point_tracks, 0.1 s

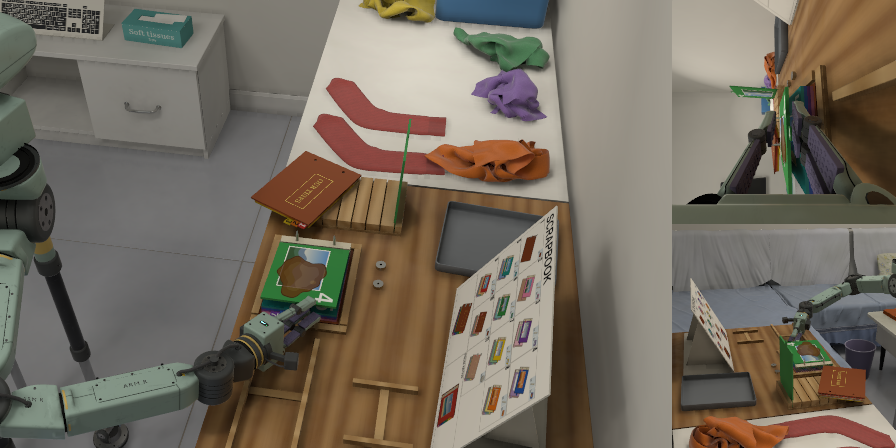R -56 165 1492, 61 -39 69, -8 84 54, 20. Base. Camera 1191, 1 -74 -68
0: (262.7, 340.4, 1.409)
1: (306.0, 301.3, 1.481)
2: (304.8, 317.6, 1.502)
base: (0.000, 0.000, 0.000)

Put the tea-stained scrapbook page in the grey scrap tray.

0: (269.4, 338.7, 1.410)
1: (306.9, 295.7, 1.485)
2: (306.5, 311.6, 1.507)
